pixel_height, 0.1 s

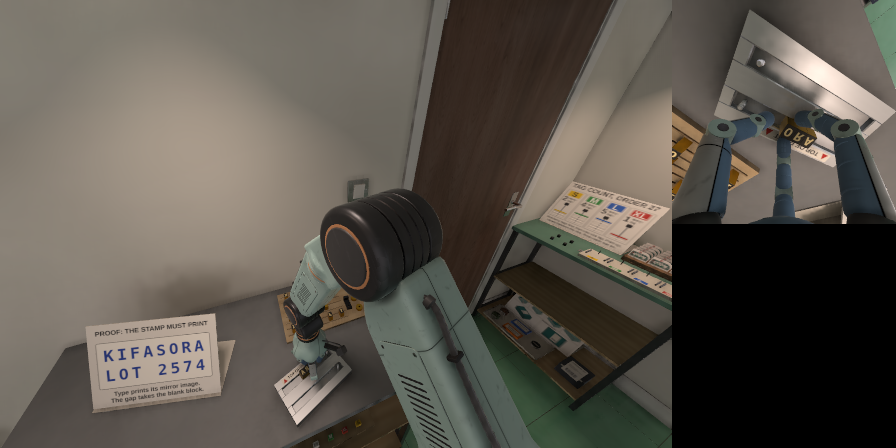R -67 689 343, 3 100 -1, -75 1 -66, 28, tips 0 -22 147, 20 11 146, -19 11 146. Base. Camera 726, 0 52 85, 100 0 0

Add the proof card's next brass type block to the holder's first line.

R312362040500500500499t500500500i500500500m500500500 B500500500
